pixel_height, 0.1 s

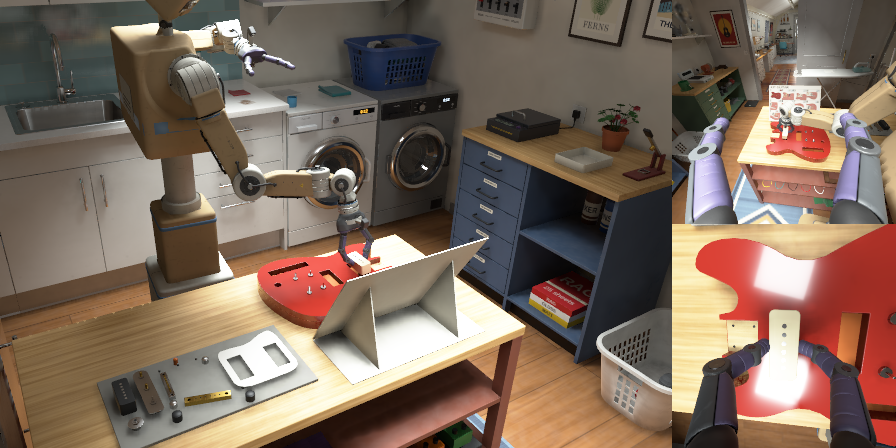R 89 898 1536, 21 96 -16, -86 11 -51, 28, tips 0 -23 146, 0 22 146. L -188 432 1877, 61 21 -77, -78 0 -62, 126, tips 0 75 146, 0 -74 147. Base. Camera 979, 1 46 89, 100 -3 0

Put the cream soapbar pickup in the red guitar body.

R357259075500500500485t500515495i500477491 L270069547500500500500 B500500500
